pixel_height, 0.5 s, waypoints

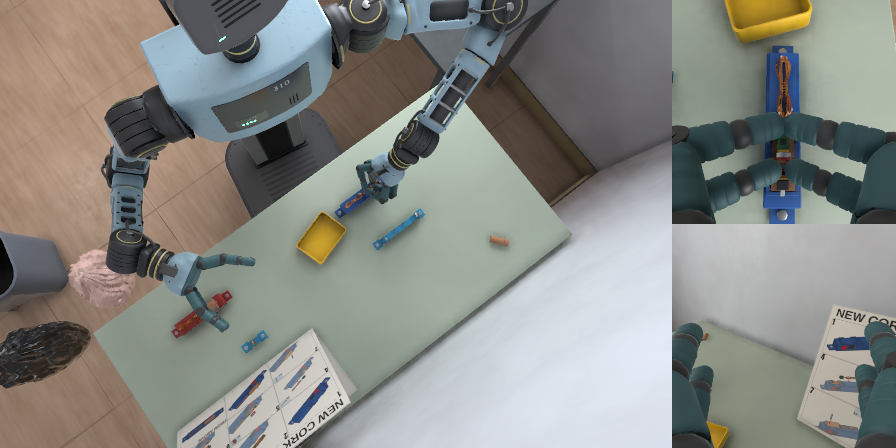R -197 890 -12, 93 9 -36, -36 -4 -93, 112, tips 19 -66 131, 19 66 131, -19 66 131, -19 -66 131. L 80 1172 252, -49 80 -35, -59 0 81, 0, tips 19 7 108, 19 -7 108, -19 -9 109, -19 9 110. Base. Camera 1221, 0 99 14, 100 0 0

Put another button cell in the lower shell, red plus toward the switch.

R233292331500500500500r500500500 L365190042500500500500t500499499i500502499m500503498r500497498 B500500500
